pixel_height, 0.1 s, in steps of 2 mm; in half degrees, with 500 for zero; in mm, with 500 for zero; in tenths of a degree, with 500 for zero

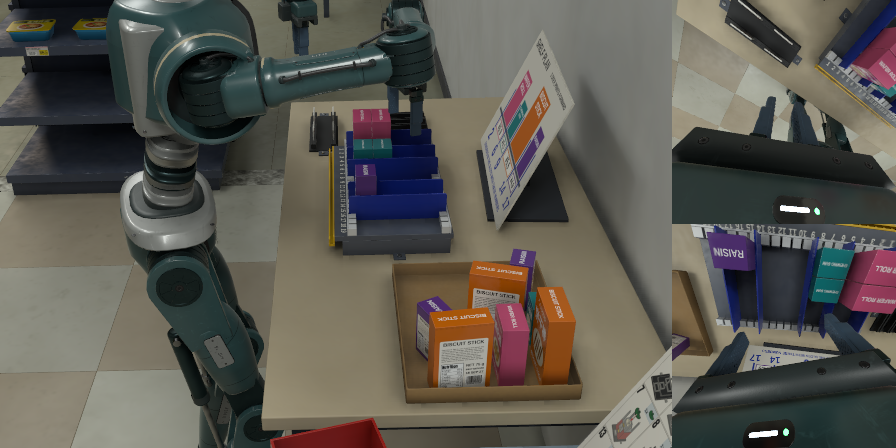R 118 735 1644, 1 100 1, -32 0 95, 106. L -96 695 1937, 0 100 0, 37 0 -93, 24. Base. Camera 1797, -1 51 86, 100 3 0

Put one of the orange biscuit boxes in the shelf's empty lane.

R413131528499486501500 L300050551500500500500 B500500500
